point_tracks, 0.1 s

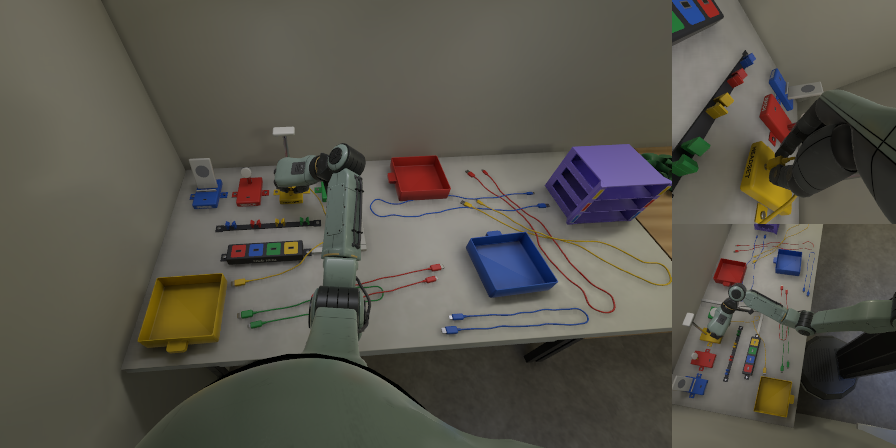R -134 -104 933, -15 18 97, -98 -16 -12, 1, tips 19 41 149, 22 69 151, 8 54 77, -14 51 68. Base. Head -17 51. Camera 720, 0 -62 -78
0: (290.6, 174.9, 0.817)
1: (293.5, 188.7, 0.935)
2: (286.4, 187.5, 0.932)
3: (0.019, 0.041, 0.149)
4: (0.022, 0.069, 0.151)
5: (0.008, 0.054, 0.077)
6: (-0.014, 0.051, 0.068)
base: (0.000, 0.000, 0.000)
head: (-0.298, 0.899)

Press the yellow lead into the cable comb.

0: (291.4, 175.5, 0.817)
1: (294.1, 189.2, 0.935)
2: (287.2, 188.0, 0.932)
3: (0.021, 0.051, 0.146)
4: (0.023, 0.058, 0.147)
6: (-0.013, 0.051, 0.068)
head: (-0.295, 0.898)
